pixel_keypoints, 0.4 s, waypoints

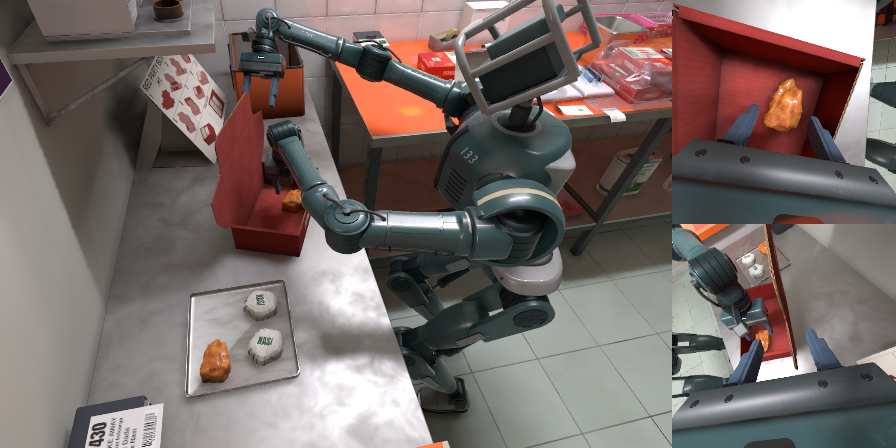R -203 -322 1064, -11 99 -4, -99 -10 9, 59. L -120 -91 1114, 1 54 84, 99 11 -9, 68. Base. Camera 1588, 3 -70 -71

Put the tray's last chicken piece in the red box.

R428249500 L442388412466440422429435420 B500500500
